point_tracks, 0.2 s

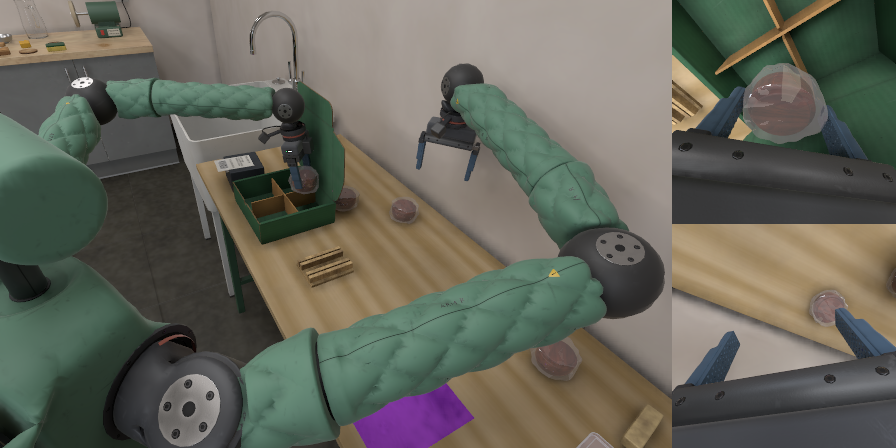R 267 -136 969, -3 79 61, -91 -28 31, 110. L -95 -138 1124, 14 81 57, 23 -59 78, 83. Base. Camera 702, 3 -79 -61
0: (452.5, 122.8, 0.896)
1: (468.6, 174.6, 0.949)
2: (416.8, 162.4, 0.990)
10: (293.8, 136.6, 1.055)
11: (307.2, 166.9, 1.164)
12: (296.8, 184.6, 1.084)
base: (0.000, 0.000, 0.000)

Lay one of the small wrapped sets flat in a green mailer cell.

0: (452.5, 122.8, 0.896)
1: (468.6, 174.7, 0.949)
2: (416.7, 162.4, 0.990)
10: (287.4, 129.8, 1.090)
11: (300.6, 160.2, 1.197)
12: (290.8, 175.8, 1.122)
